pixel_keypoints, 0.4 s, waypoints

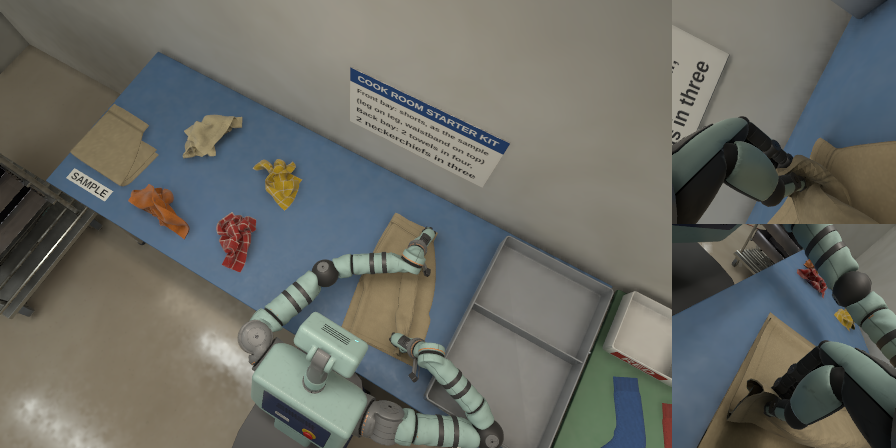R 203 401 1609, 2 34 94, -76 -60 24, 0, tips 11 25 104, 17 37 104, 3 39 105. L 321 38 1748, 2 -9 100, -61 79 9, 0, tips 14 -24 104, 18 -37 104, 4 -34 103. Base. Camera 1707, -2 -34 -94

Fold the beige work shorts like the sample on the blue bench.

R556663488554672490552669488t506536482i497479487m502488492 L587511494580512494584505494t504465483i496520487m501508494 B500500500
